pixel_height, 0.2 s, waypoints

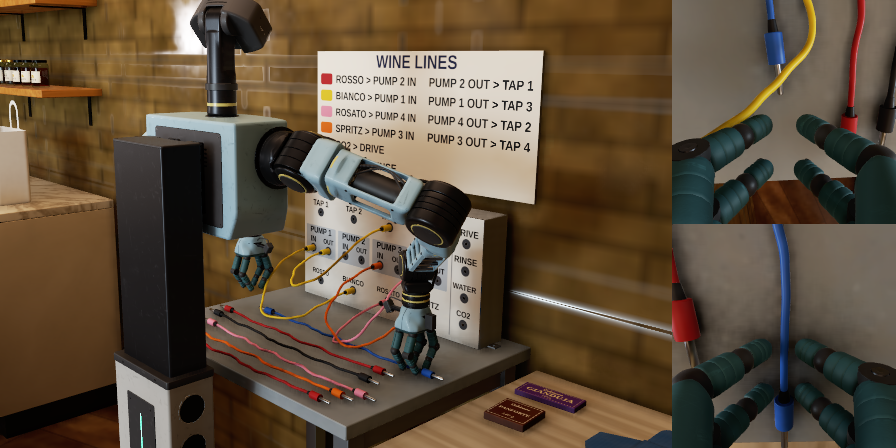R 172 646 1574, 0 100 -1, 74 0 67, 15, tips 19 -16 132, 19 16 131, -19 16 131, -19 -16 131. L -221 593 2003, 0 100 0, -78 0 -63, 16, tips 19 16 131, 19 -16 131, -19 -16 131, -19 16 131. Base. Camera 663, 0 21 98, 100 -1 0

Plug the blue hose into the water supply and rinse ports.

R413364015500500500501i500500500m500501500r500500500 L251282070500500500501t499501500i500500500m500500500r500500500 B500500500
